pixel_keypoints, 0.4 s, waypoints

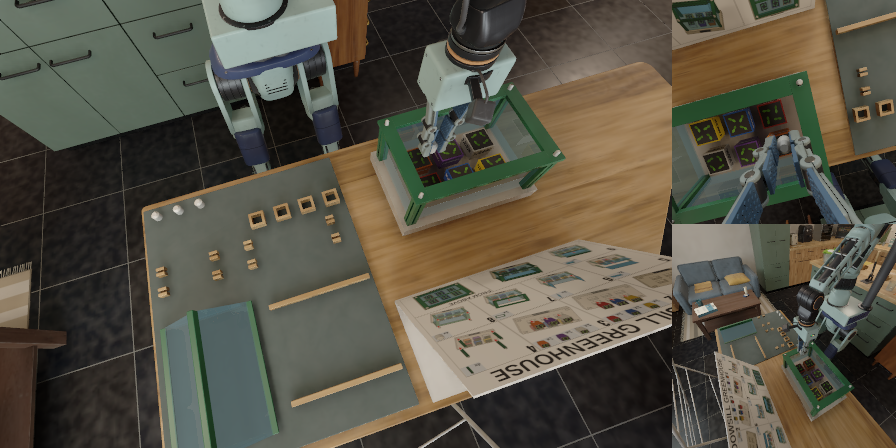R 171 -143 556, 3 37 93, -95 29 -8, 17. Base. Camera 673, -4 -37 -93

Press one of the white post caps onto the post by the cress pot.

R736268429698353443681360444
